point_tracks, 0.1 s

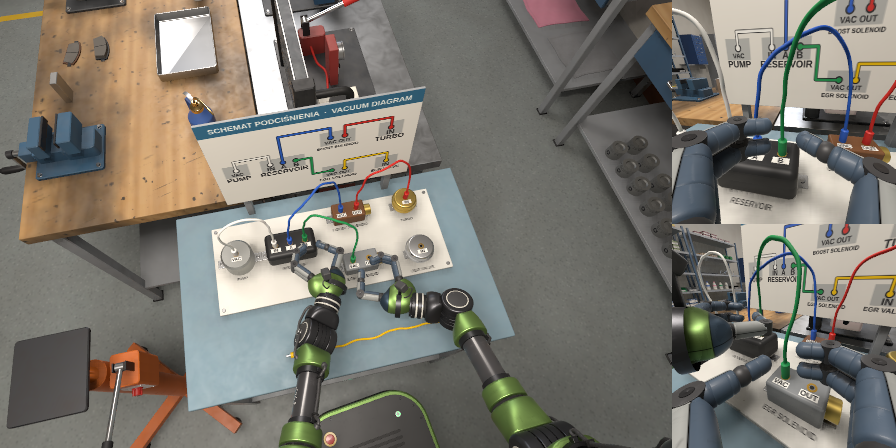R 71 98 999, -67 -64 37, 73 -65 20, 23, tips 0 -21 130, 12 20 130, -12 20 131. L -64 48 1005, -38 -83 41, 92 -30 24, 23, tips 0 21 129, 12 -20 131, -12 -19 131. Base. Camera 1075, 0 -41 -91
0: (399.4, 297.6, 0.955)
1: (357.5, 268.9, 0.994)
2: (370.1, 257.1, 1.003)
3: (0.000, -0.021, 0.130)
4: (0.012, 0.020, 0.130)
5: (-0.012, 0.020, 0.131)
10: (327.0, 285.7, 0.956)
11: (317.2, 239.7, 1.010)
12: (300.9, 245.1, 1.000)
13: (0.000, 0.021, 0.129)
14: (0.012, -0.020, 0.131)
15: (-0.012, -0.019, 0.131)
base: (0.000, 0.000, 0.000)

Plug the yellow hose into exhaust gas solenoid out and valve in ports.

0: (403.1, 299.9, 0.953)
1: (360.9, 271.6, 0.996)
2: (373.4, 259.4, 1.002)
4: (0.012, 0.020, 0.131)
10: (328.3, 289.0, 0.953)
11: (316.9, 243.6, 1.010)
12: (300.8, 248.8, 0.996)
14: (0.012, -0.020, 0.130)
